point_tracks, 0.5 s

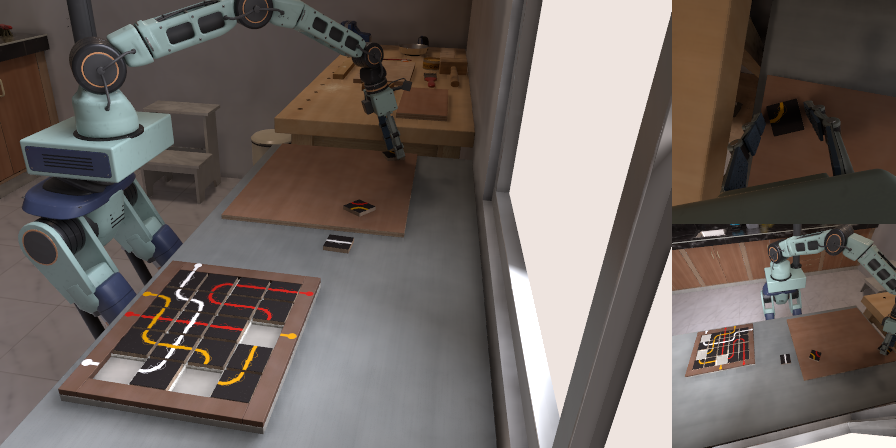R 170 -225 1615, 31 81 50, 25 44 -86, 70. Base. Camera 573, 2 -89 -45
0: (382.4, 108.6, 1.554)
1: (388.1, 141.2, 1.653)
2: (398.7, 151.1, 1.576)
base: (0.000, 0.000, 0.000)

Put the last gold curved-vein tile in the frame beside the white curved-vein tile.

0: (382.3, 108.9, 1.555)
1: (389.2, 142.6, 1.645)
2: (397.3, 150.2, 1.585)
